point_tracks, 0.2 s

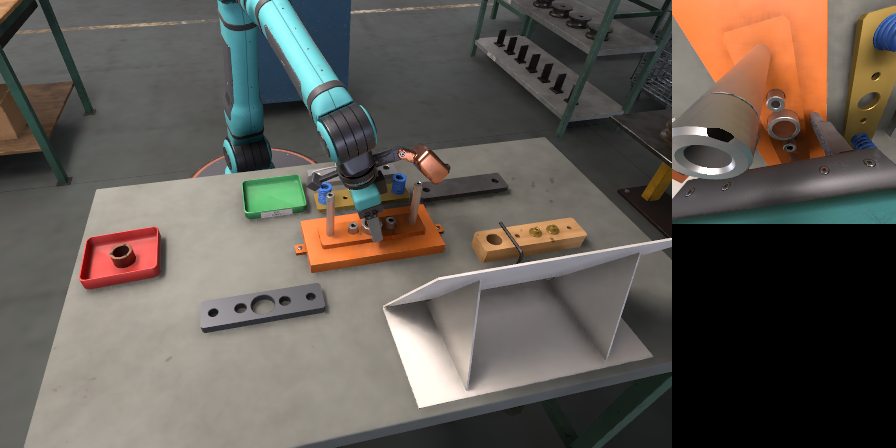R 72 -4 896, 24 66 71, -21 -67 71, 72. Camera 668, 1 -73 -69
0: (358.3, 177.9, 0.811)
1: (376.5, 236.7, 0.864)
2: (364.4, 206.5, 0.929)

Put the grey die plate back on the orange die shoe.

0: (355.1, 163.2, 0.780)
1: (374.2, 225.2, 0.832)
2: (361.7, 194.7, 0.897)
